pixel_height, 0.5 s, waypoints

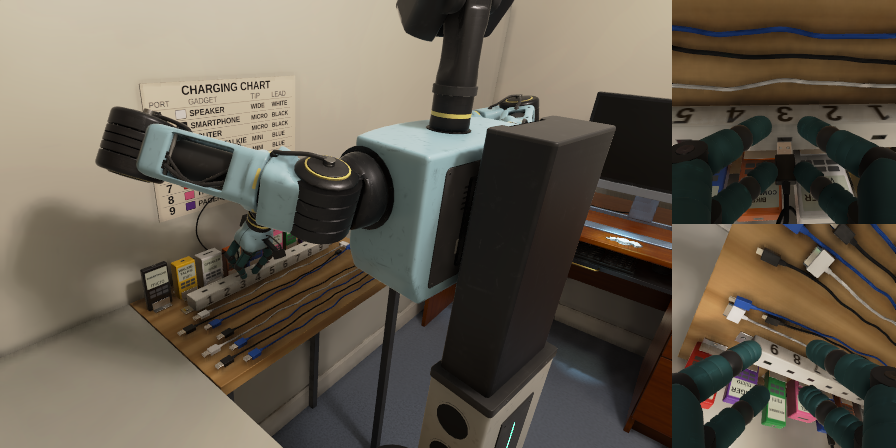R 87 443 1028, -41 91 4, -11 0 -99, 29, tips 19 -23 131, 19 23 131, -19 18 131, -19 -18 131. L -191 511 845, -30 93 20, -65 -5 -76, 17, tips 19 17 131, 19 -16 131, -19 -12 130, -19 15 131. Base. Camera 579, 2 42 91, 100 -5 0

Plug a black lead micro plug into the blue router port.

R360213136500500500501i500500500m500500499r500500500 L243268058504501502501t500499500i500500500m500512494r500487495 B500500500
